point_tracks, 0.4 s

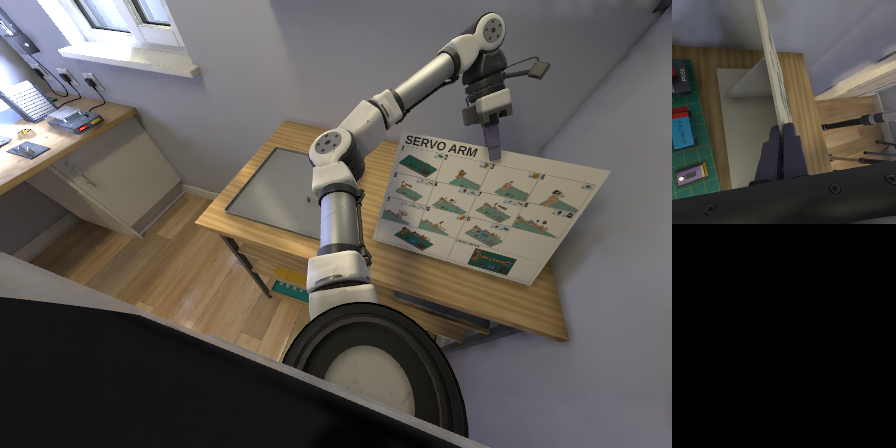R 351 -155 498, 32 91 27, -29 37 -88, 3. Base. Head 18 54. Camera 571, 0 -59 -81
0: (485.3, 95.8, 0.465)
1: (491.1, 152.7, 0.508)
2: (494.5, 153.6, 0.488)
base: (0.000, 0.000, 0.000)
head: (0.319, 0.943)

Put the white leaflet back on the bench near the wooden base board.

0: (483.7, 98.3, 0.470)
1: (489.7, 154.5, 0.511)
2: (492.6, 155.4, 0.494)
